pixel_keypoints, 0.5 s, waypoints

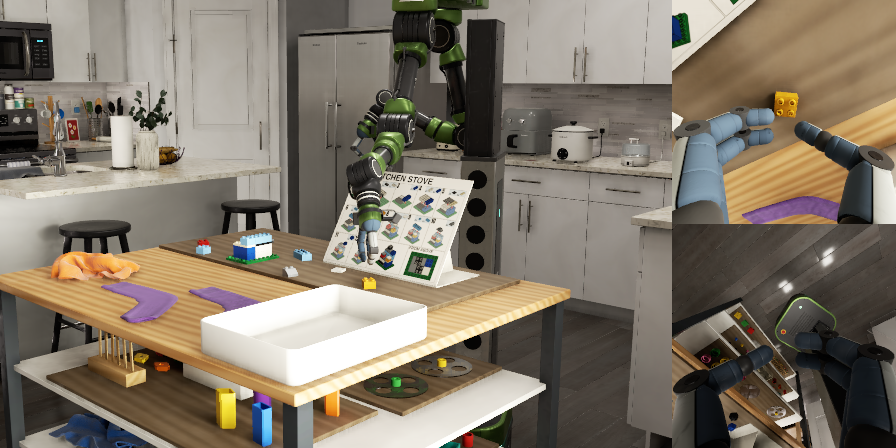R 123 -244 3095, 0 98 18, 94 -6 33, 21, tips 0 -19 129, 12 18 131, -12 18 131. L 85 100 2080, 0 98 18, 16 17 -97, 20, tips 0 19 129, 12 -18 130, -12 -17 130. Base. Camera 1410, 0 -98 -18

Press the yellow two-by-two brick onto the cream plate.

R531357500527404501535403499t500500500i500500500m500500500 L532513504533583504530578504t500499499i500500500m500500500 B500500500
